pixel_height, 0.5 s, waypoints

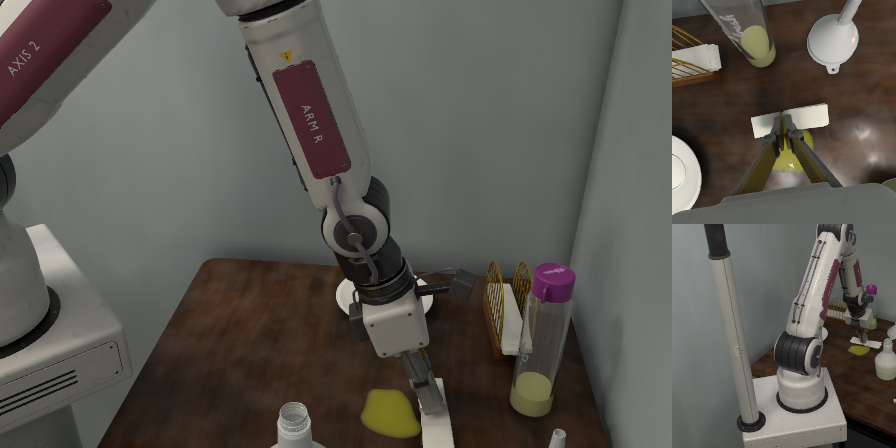R 115 592 606, 34 94 0, -1 0 -100, 1. Camera 617, 0 49 87, 100 0 0

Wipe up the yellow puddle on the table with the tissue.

R402398023500500500499
